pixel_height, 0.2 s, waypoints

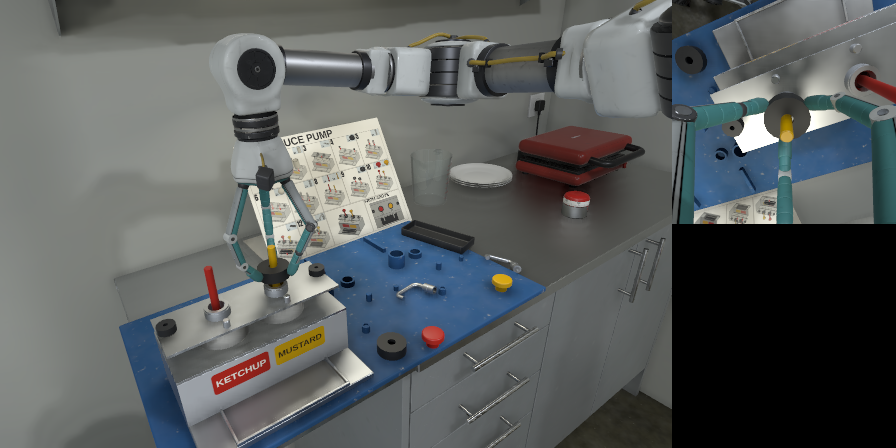R -112 342 572, 0 100 0, -95 0 30, 44, tips 0 -25 199, 26 16 199, -25 16 199. Base. Camera 525, -2 43 90, 100 6 0

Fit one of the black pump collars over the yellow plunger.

R275271175500500500485t500513497i477488493m524489493
